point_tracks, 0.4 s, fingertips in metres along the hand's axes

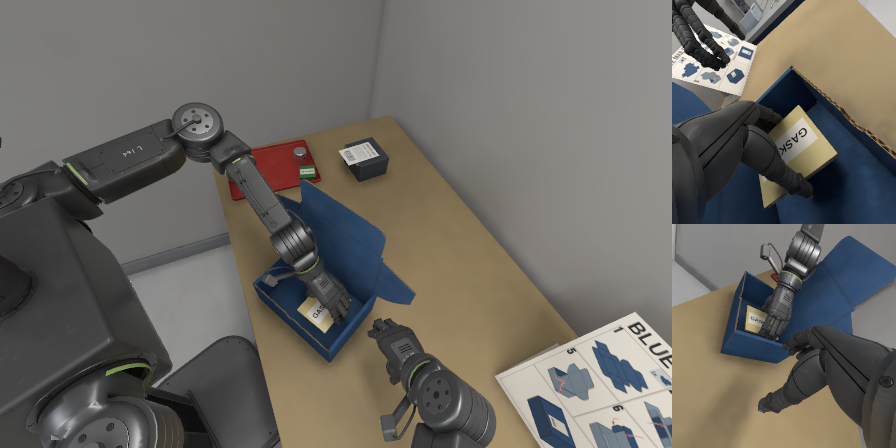R 87 243 556, -6 53 85, -36 -80 48, 74, tips 13 -4 104, 18 83 106, 4 83 105, -11 83 102, -23 82 89. L -27 197 708, -2 58 81, -77 -53 36, 81, tips 13 12 103, 18 -84 106, 3 -82 105, -11 -82 102, -23 -80 89. Base. Camera 1571, 2 -58 -81
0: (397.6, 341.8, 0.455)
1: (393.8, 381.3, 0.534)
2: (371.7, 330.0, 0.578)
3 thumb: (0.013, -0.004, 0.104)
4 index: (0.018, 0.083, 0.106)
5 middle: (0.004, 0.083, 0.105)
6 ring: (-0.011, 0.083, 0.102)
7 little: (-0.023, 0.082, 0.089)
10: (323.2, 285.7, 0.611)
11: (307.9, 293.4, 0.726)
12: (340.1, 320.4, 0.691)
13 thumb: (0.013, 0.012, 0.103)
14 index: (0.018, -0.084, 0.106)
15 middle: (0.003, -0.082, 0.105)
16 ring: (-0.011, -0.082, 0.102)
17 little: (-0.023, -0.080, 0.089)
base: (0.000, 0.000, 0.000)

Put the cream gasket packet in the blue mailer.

0: (397.6, 341.9, 0.454)
1: (393.8, 381.5, 0.533)
2: (371.7, 330.1, 0.578)
6 ring: (-0.011, 0.082, 0.102)
7 little: (-0.024, 0.083, 0.088)
10: (323.6, 294.8, 0.647)
11: (310.9, 302.4, 0.760)
12: (337.4, 324.9, 0.729)
13 thumb: (0.012, 0.000, 0.106)
14 index: (0.018, -0.080, 0.106)
15 middle: (0.004, -0.076, 0.106)
16 ring: (-0.011, -0.079, 0.103)
17 little: (-0.023, -0.081, 0.089)
